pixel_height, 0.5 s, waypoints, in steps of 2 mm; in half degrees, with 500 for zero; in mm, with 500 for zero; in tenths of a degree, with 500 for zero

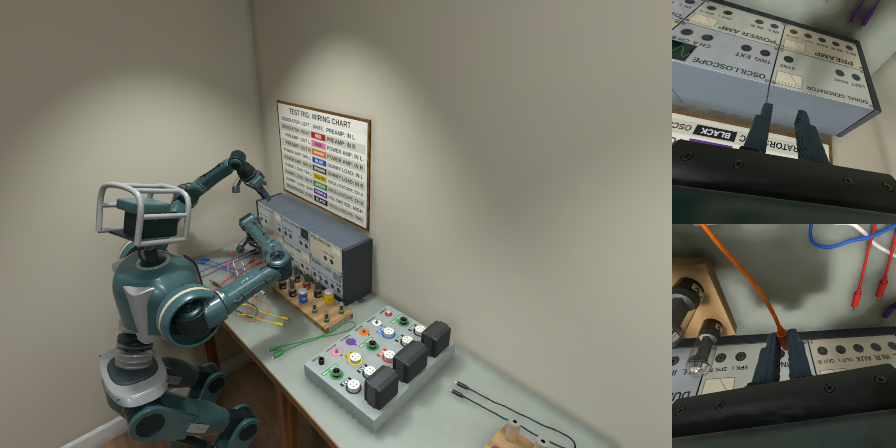R -298 869 1465, 24 92 31, -80 0 61, 11. L -307 644 1572, 39 86 31, -64 2 77, 28. Base. Camera 1779, -1 44 90, 100 2 0

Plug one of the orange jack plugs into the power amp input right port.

R278256445500525500490 L265196567 B500500500
